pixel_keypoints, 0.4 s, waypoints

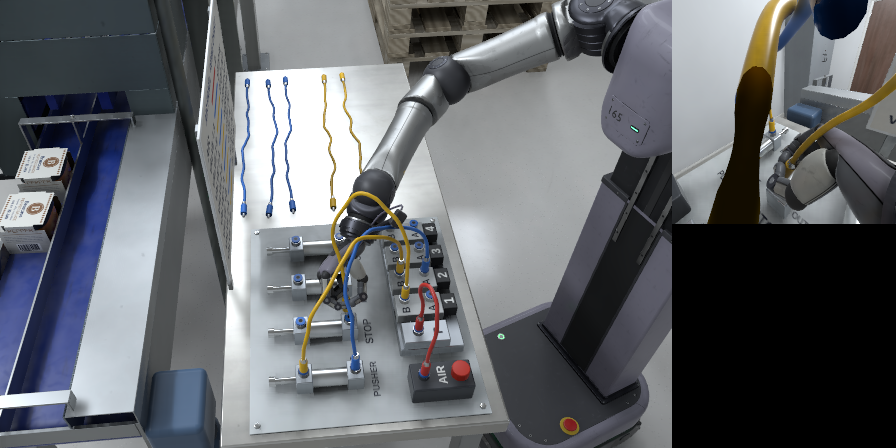R 21 138 991, 26 97 1, -93 25 -26, 0, tips 16 31 89, 16 43 89, 5 38 52, -9 36 47. Base. Camera 893, -1 -69 -73

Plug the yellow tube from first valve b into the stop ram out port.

R493519500519623501505630499t500506497i501495498m500500500r500500500 B500500500
